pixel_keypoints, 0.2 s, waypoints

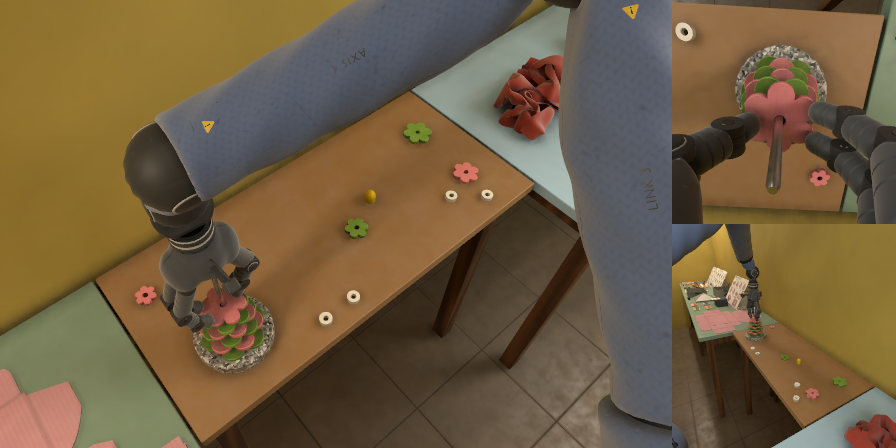R -183 117 837, 1 58 82, -77 52 -36, 41, tips 0 -33 177, 15 31 178, -15 31 178. Base. Camera 893, 0 -58 -82

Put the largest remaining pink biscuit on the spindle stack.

R366551500395598497369624503t500502499i500499499m500499499 B500500500
